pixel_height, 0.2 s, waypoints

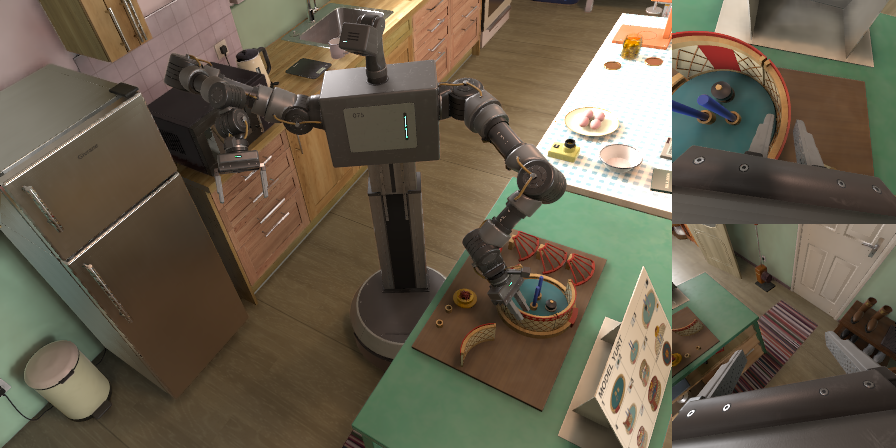R -399 900 1057, 7 64 -77, -94 -21 -27, 110. L 352 1335 890, 45 80 -40, -65 -1 -76, 28. Base. Camera 1437, -11 70 71, 99 15 0

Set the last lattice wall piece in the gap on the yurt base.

R243195537 L516302133500500499500 B500500500
